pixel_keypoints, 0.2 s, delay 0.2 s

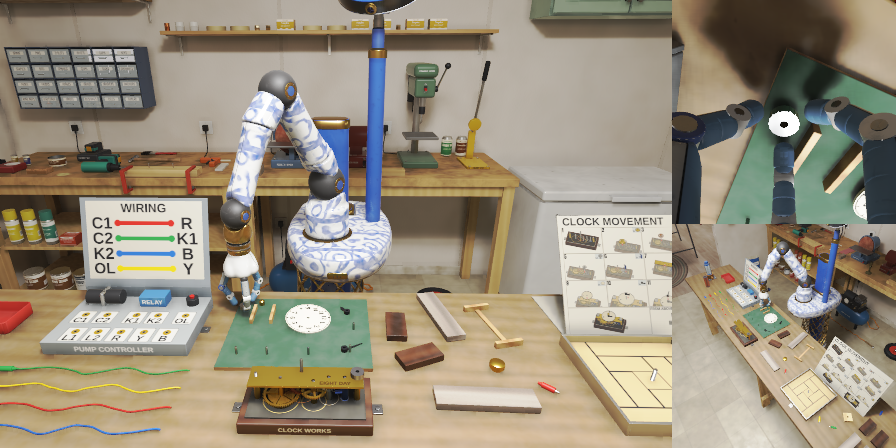R -246 207 1134, 0 93 38, 99 5 -13, 37, tips 0 -26 146, 23 13 146, -23 13 146. Base. Camera 651, 0 -93 -38

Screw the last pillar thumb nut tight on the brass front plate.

R404557502400616502417618502t500502500i498499500m501499500 B500500500
